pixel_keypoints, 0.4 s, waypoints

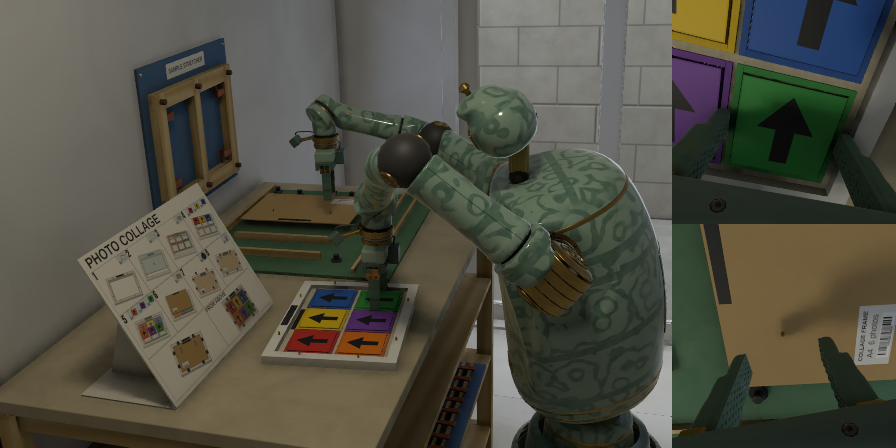R -17 -84 2254, 6 93 35, 12 -36 93, 58. L 89 147 1803, 5 94 35, 20 -35 91, 89. Base. Camera 791, -6 -94 -35

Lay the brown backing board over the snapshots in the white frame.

R489391501491460509493453494 L540515497546580495537611498 B500500500
